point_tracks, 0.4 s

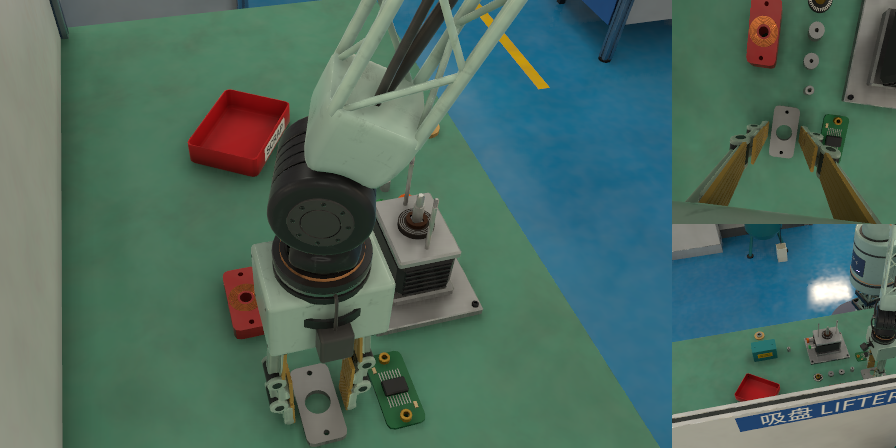R -21 200 782, -4 68 73, 96 -17 21, 61. Base. Camera 732, 3 -68 -73
0: (318.6, 336.2, 0.695)
1: (282.8, 401.6, 0.773)
2: (350.0, 385.9, 0.791)
base: (0.000, 0.000, 0.000)

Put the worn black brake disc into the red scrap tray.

0: (320.2, 320.3, 0.677)
1: (283.4, 389.1, 0.756)
2: (352.1, 373.3, 0.773)
